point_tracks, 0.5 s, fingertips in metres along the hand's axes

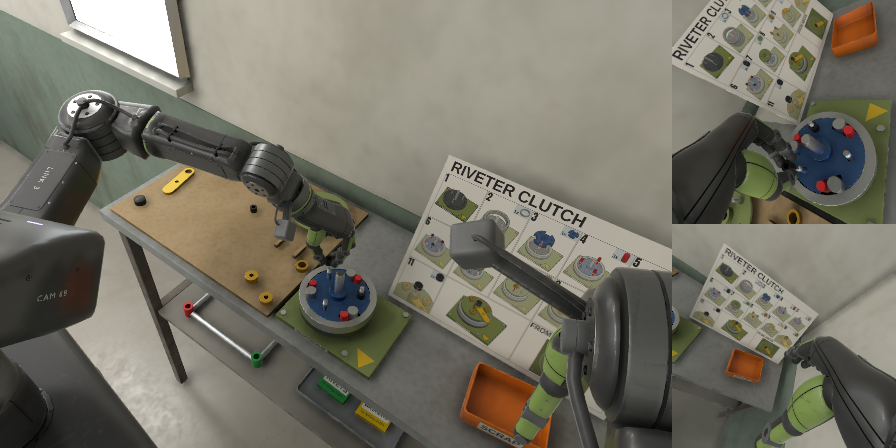R 190 133 389, -7 71 70, 67 -49 56, 96, tips 15 -12 123, 21 106 124, 4 106 125, -13 107 122, -28 104 102. L -12 62 820, -7 70 71, -99 6 -16, 6, tips 16 -35 124, 23 -55 126, 6 -57 125, -10 -42 56, -22 -42 51. Base. Camera 736, 7 -71 -70
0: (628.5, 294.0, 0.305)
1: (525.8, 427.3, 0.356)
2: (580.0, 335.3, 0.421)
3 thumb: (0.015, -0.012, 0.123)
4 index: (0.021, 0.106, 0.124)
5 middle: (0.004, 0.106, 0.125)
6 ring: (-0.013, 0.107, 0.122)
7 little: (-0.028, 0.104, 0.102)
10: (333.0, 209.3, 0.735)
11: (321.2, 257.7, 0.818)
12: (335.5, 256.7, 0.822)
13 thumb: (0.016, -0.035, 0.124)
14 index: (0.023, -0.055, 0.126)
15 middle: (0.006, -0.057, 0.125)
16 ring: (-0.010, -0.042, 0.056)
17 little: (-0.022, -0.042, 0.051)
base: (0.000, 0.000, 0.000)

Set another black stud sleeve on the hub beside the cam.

0: (627.0, 293.2, 0.304)
1: (524.5, 426.6, 0.356)
2: (578.9, 334.7, 0.421)
10: (333.3, 210.6, 0.737)
11: (323.3, 258.8, 0.820)
12: (334.1, 257.8, 0.824)
13 thumb: (0.016, -0.043, 0.122)
14 index: (0.022, -0.050, 0.124)
15 middle: (0.006, -0.053, 0.123)
16 ring: (-0.011, -0.044, 0.055)
